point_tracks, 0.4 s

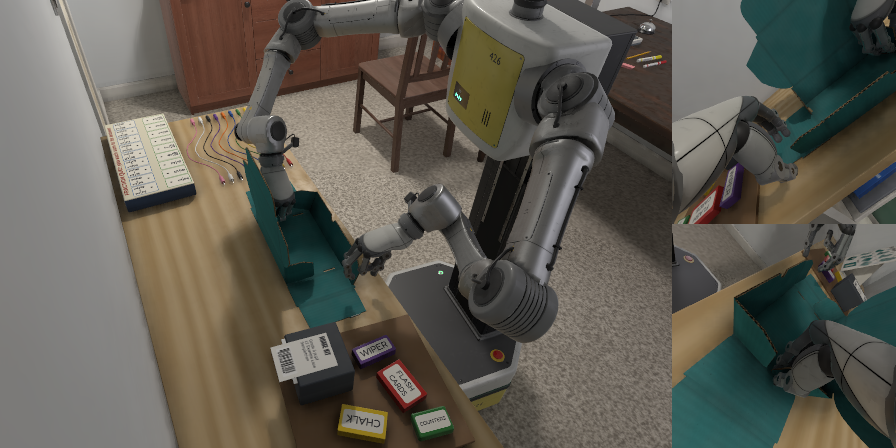R -159 -24 1309, -26 66 70, 48 72 -50, 0, tips 17 40 134, 25 54 134, 6 53 134, -11 47 60. L 62 109 1121, -26 77 58, 91 -2 42, 44, tips 14 -20 134, 26 -81 135, 7 -81 135, -11 -43 71. Base. Camera 911, 3 -72 -69
0: (284.9, 182.4, 1.225)
1: (274.9, 211.5, 1.314)
2: (278.0, 216.7, 1.304)
3: (0.017, 0.040, 0.134)
4: (0.025, 0.054, 0.134)
5: (0.006, 0.053, 0.134)
6: (-0.011, 0.047, 0.060)
10: (377.6, 230.7, 1.051)
11: (373.7, 269.1, 1.135)
12: (349.3, 270.7, 1.108)
13: (0.014, -0.020, 0.134)
14: (0.026, -0.081, 0.135)
15: (0.007, -0.081, 0.135)
16: (-0.011, -0.043, 0.071)
base: (0.000, 0.000, 0.000)

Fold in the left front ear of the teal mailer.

0: (285.1, 183.8, 1.230)
1: (275.1, 212.6, 1.320)
2: (278.2, 217.8, 1.310)
3: (0.029, 0.070, 0.120)
4: (0.023, 0.047, 0.131)
5: (0.006, 0.043, 0.128)
6: (-0.011, 0.046, 0.060)
10: (372.9, 240.9, 1.068)
11: (369.0, 277.8, 1.152)
12: (345.0, 279.6, 1.125)
13: (0.014, -0.021, 0.134)
16: (-0.010, -0.043, 0.071)
